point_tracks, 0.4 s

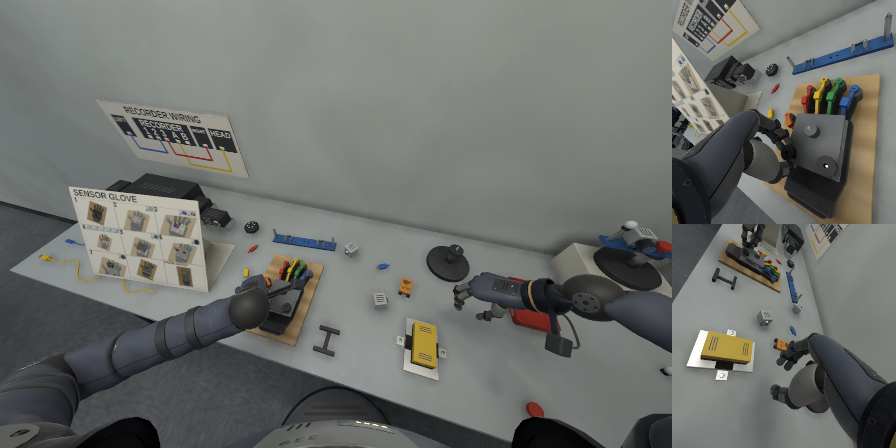R 329 209 547, 0 67 74, -77 -47 44, 30, tips 15 24 125, 24 70 125, 7 70 125, -10 40 66, -21 39 60. L -200 217 640, 0 67 74, 46 66 -59, 20, tips 15 -27 125, 24 -63 126, 6 -62 126, -10 -40 66, -21 -39 60. Base. Head 0 48. Camera 689, 0 -67 -74
0: (495.6, 285.9, 0.458)
1: (480.5, 315.4, 0.536)
2: (459.4, 302.3, 0.558)
3: (0.015, 0.024, 0.125)
4: (0.024, 0.070, 0.125)
5: (0.007, 0.070, 0.125)
6: (-0.010, 0.040, 0.066)
7: (-0.021, 0.039, 0.060)
10: (253.8, 278.8, 0.551)
11: (267.0, 305.3, 0.628)
12: (263.0, 293.1, 0.652)
13: (0.015, -0.027, 0.125)
14: (0.024, -0.063, 0.126)
15: (0.006, -0.062, 0.126)
16: (-0.010, -0.040, 0.066)
17: (-0.021, -0.039, 0.060)
base: (0.000, 0.000, 0.000)
head: (0.000, 0.836)

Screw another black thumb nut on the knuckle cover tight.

0: (495.8, 285.9, 0.458)
1: (480.7, 315.5, 0.536)
2: (459.5, 302.3, 0.558)
4: (0.024, 0.069, 0.125)
6: (-0.010, 0.040, 0.065)
7: (-0.022, 0.040, 0.059)
10: (253.8, 278.9, 0.551)
11: (264.7, 303.4, 0.632)
12: (265.6, 295.6, 0.648)
13: (0.016, -0.044, 0.121)
14: (0.023, -0.057, 0.123)
15: (0.006, -0.055, 0.123)
16: (-0.010, -0.040, 0.062)
17: (-0.020, -0.040, 0.055)
